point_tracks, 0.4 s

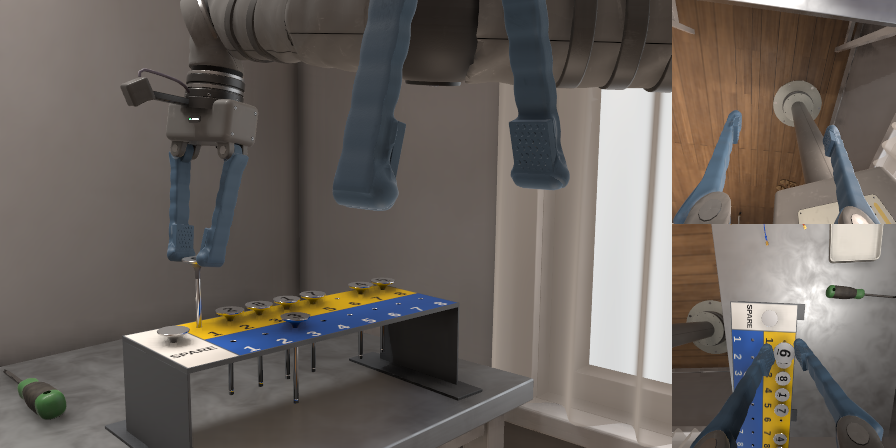R -152 29 812, -11 99 -1, -79 -9 61, 31. L 65 -25 383, 1 99 14, 75 -10 66, 124. Camera 336, 0 -99 -14
0: (208.2, 140.1, 0.812)
1: (211.5, 252.2, 0.796)
2: (179.9, 247.1, 0.827)
10: (466.1, -70.5, 0.366)
11: (541.3, 167.4, 0.430)
12: (359.7, 182.7, 0.335)

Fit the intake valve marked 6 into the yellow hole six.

0: (212.2, 98.8, 0.811)
1: (205.6, 209.1, 0.803)
2: (193.0, 207.8, 0.815)
